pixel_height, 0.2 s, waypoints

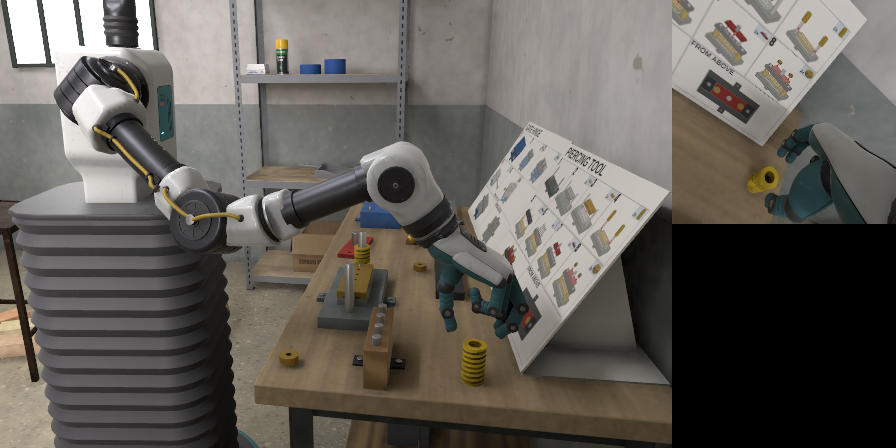R 182 324 627, 0 100 0, 99 0 -17, 47, tips 15 16 125, 24 78 125, 7 78 125, -10 40 66, -21 39 59. Base. Camera 411, 0 28 96, 100 1 0

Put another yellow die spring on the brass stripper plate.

R475326081500499501501t500500500m500501500r500500500l500500500 B500499500
